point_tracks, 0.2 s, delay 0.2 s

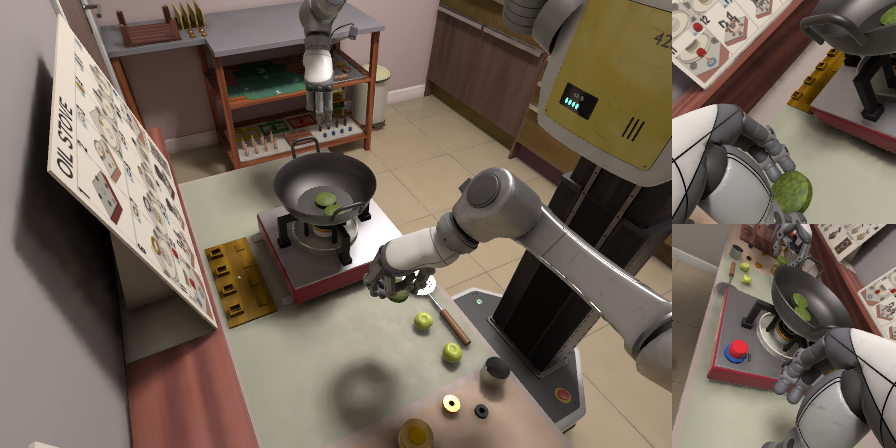R -29 -274 999, -1 72 70, -1 70 -72, 46, tips 14 20 134, 26 82 135, 7 82 135, -11 44 71. L 107 108 683, -1 72 70, 100 -3 5, 37, tips 14 -24 134, 26 -78 135, 7 -78 135, -11 -45 65. Base. Camera 699, 1 -72 -69
0: (322.9, 66.2, 0.916)
1: (323.8, 107.1, 1.023)
2: (323.1, 120.4, 0.976)
3: (0.014, 0.020, 0.134)
4: (0.026, 0.082, 0.135)
5: (0.007, 0.082, 0.135)
6: (-0.011, 0.044, 0.071)
10: (407.3, 237.8, 0.600)
11: (414.0, 285.6, 0.685)
12: (380.7, 286.7, 0.682)
13: (0.014, -0.024, 0.134)
14: (0.026, -0.078, 0.135)
15: (0.007, -0.078, 0.135)
16: (-0.011, -0.045, 0.065)
base: (0.000, 0.000, 0.000)

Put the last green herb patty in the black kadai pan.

0: (322.9, 66.2, 0.916)
1: (323.8, 107.2, 1.023)
2: (323.1, 120.4, 0.976)
3: (0.013, 0.020, 0.134)
4: (0.025, 0.082, 0.135)
10: (388.1, 177.0, 0.588)
11: (392.9, 232.8, 0.674)
12: (368.0, 234.9, 0.670)
13: (0.014, -0.027, 0.134)
14: (0.025, -0.076, 0.135)
15: (0.007, -0.077, 0.135)
